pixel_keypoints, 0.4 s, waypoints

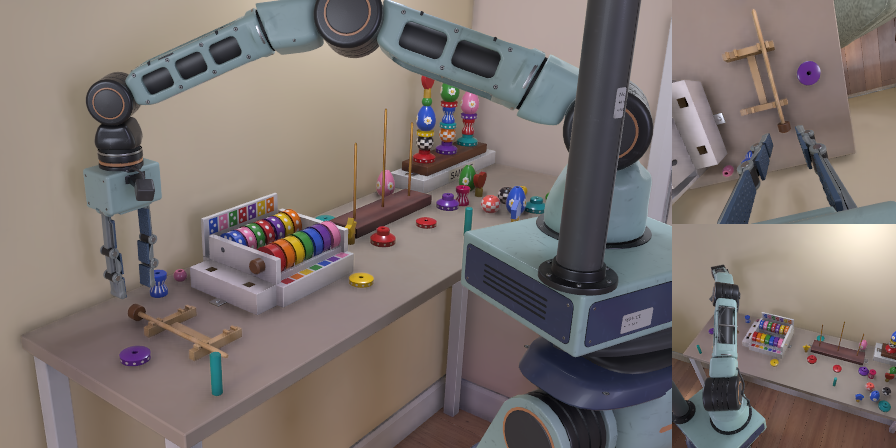R -314 83 1203, -1 93 36, -62 28 -73, 42. Base. Camera 591, 1 -93 -36

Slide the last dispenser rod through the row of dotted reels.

R291508513314604512282625513 B500500500
